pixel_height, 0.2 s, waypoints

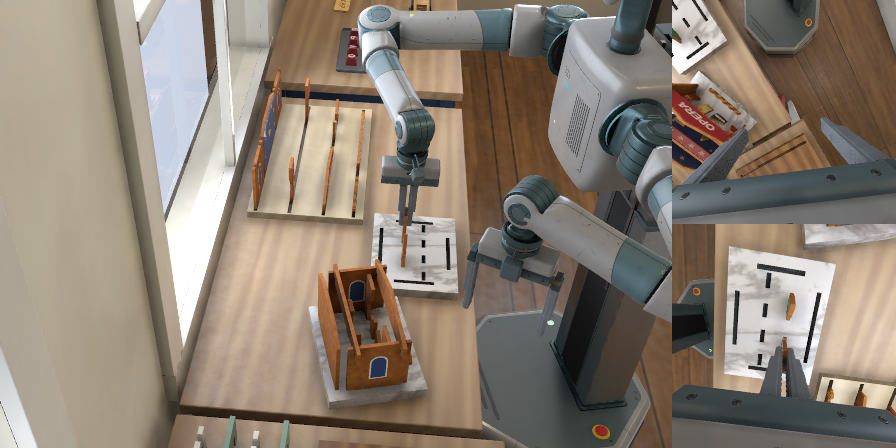R 196 1256 1479, 0 100 0, -100 0 8, 7. L 332 1086 1021, 0 100 0, 89 0 -46, 128. Base. Camera 1343, 2 65 76, 100 -3 0

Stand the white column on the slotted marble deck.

R404218087500500500515 L503312257500500500500 B500500500
